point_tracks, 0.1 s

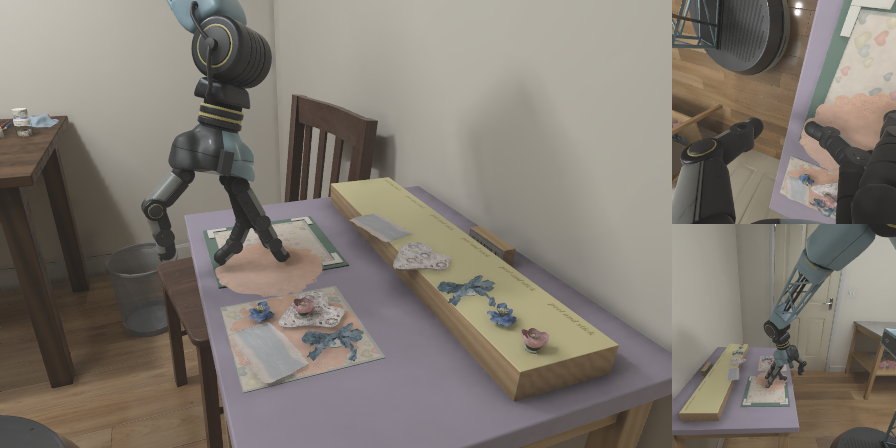R -203 35 701, -23 96 17, 84 11 53, 56, tips 0 -41 176, 30 125 157, 0 39 178, -30 122 159. Base. Camera 373, 1 -91 -42
0: (210.6, 166.1, 0.681)
1: (168.5, 244.7, 0.681)
2: (220.7, 249.0, 0.722)
3: (0.000, -0.041, 0.176)
4: (0.030, 0.125, 0.157)
5: (0.000, 0.039, 0.178)
6: (-0.030, 0.122, 0.159)
base: (0.000, 0.000, 0.000)

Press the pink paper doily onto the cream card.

0: (211.3, 165.1, 0.686)
1: (169.0, 242.9, 0.686)
2: (220.9, 247.5, 0.727)
3: (0.000, -0.040, 0.176)
4: (0.030, 0.125, 0.156)
6: (-0.030, 0.125, 0.157)
